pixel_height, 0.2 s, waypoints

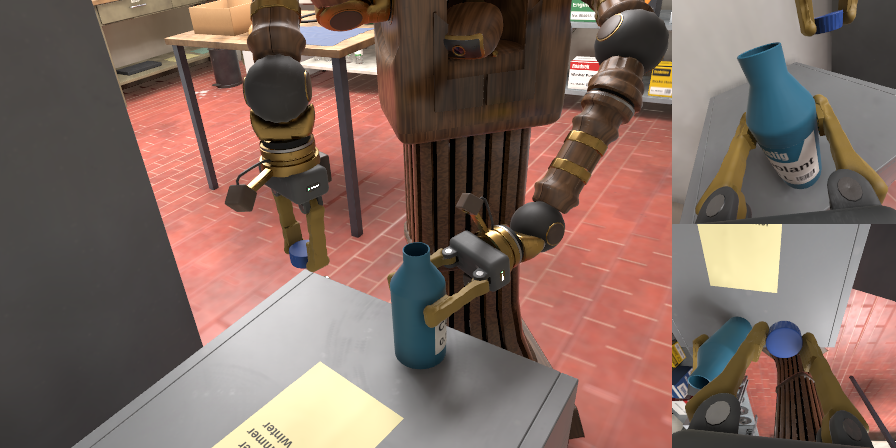R -80 365 565, 0 100 0, -59 0 81, 39. L 57 438 542, -88 13 -46, -46 0 89, 67. Camera 536, -6 51 86, 99 11 0

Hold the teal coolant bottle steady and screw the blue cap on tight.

R347214221500461500491 L415296096500500499494
